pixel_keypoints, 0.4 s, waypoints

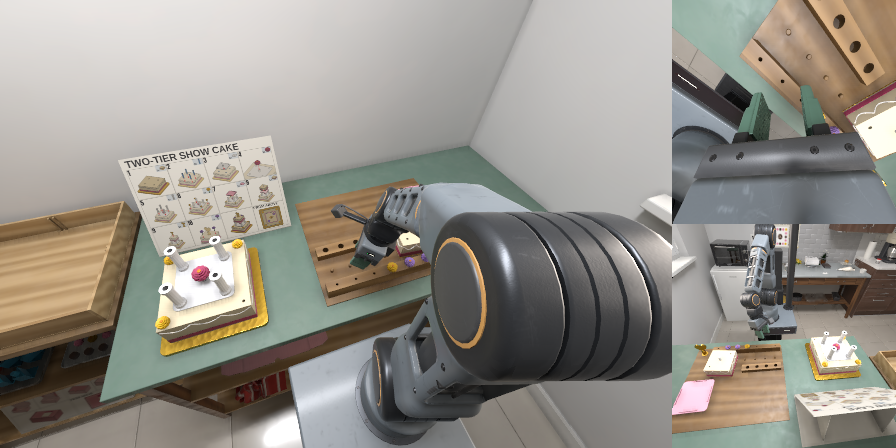R 62 76 639, -29 55 78, 30 -73 62, 40. Base. Camera 683, 0 -66 -75

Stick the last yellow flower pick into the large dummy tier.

R580515605552559598559535591
